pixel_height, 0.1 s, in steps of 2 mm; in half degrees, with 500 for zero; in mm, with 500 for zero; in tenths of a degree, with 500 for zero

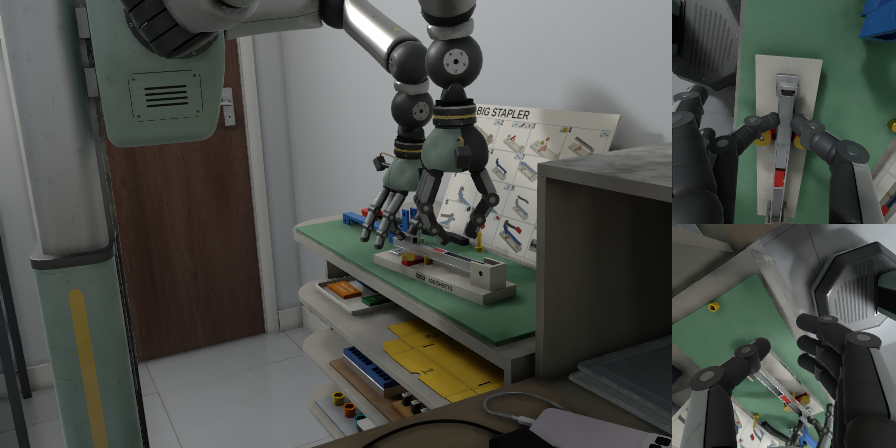R 156 260 933, -1 100 0, -100 -1 -3, 26, tips 0 -23 145, 23 21 147, 0 21 147, -23 21 147. L 111 343 1231, -8 99 7, 85 3 53, 8, tips 0 15 144, 23 -78 145, 0 -11 146, -23 -79 144. Base. Camera 1203, -2 25 97, 100 6 0

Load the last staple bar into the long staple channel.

R455227472500500500499t500500500i500500500m500500500r500500500 L405231429498500499492t500491497i500499500m500513494r500500500 B500500500
